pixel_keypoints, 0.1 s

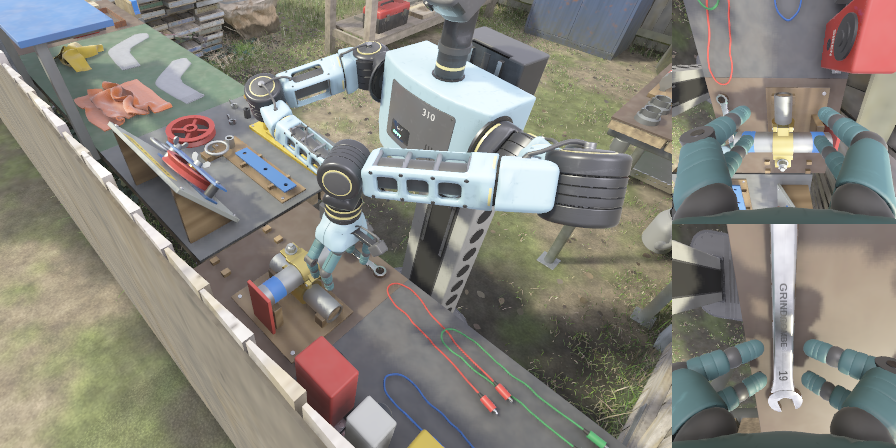R 16 50 1079, -3 70 72, -72 48 -50, 34, tips 19 -25 109, 19 25 109, -19 25 110, -19 -25 109. L 8 75 755, -2 70 72, -72 48 -49, 70, tips 18 43 131, 19 -43 132, -19 -43 131, -19 43 132. Base. Camera 809, 2 -70 -72

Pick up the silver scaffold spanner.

R511485499515527497503541500t500500500i500500500m500500500r500500500 L506491500484581498521540502t500500500i500500500m500499500r500501500
